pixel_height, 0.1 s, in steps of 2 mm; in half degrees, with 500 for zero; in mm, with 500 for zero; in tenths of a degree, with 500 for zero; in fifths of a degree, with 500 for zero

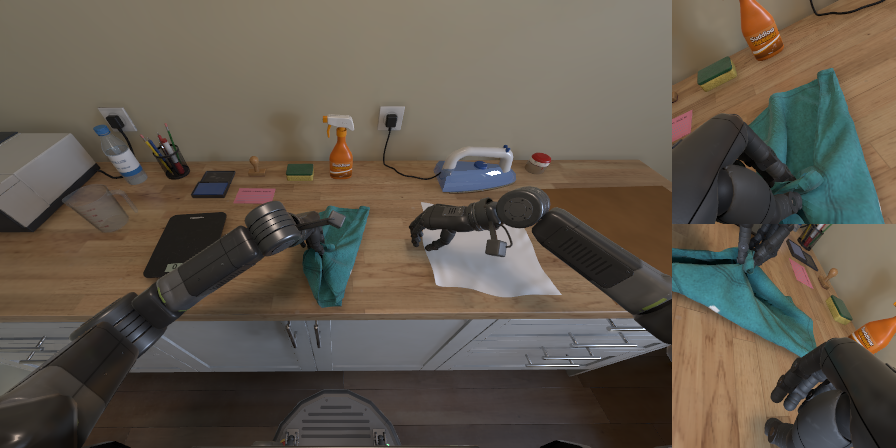R 215 492 378, -12 99 7, -86 -14 49, 14, tips 15 32 124, 21 61 126, 4 62 126, -13 62 122, -28 64 109. L -37 493 373, 27 96 0, 0 0 -100, 1, tips 14 -35 125, 17 -52 126, 5 -50 126, -12 -47 122, -28 -49 109. Base. Head 0 48. Camera 1480, 0 74 67, 100 0 0

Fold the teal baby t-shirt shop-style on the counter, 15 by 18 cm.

R422243494500500500499t500500500i500500500m500499500r500500500l500500500 L312246490500502491499t503475490i502515494m500508496r500500500l500500500 B500500500 E499499
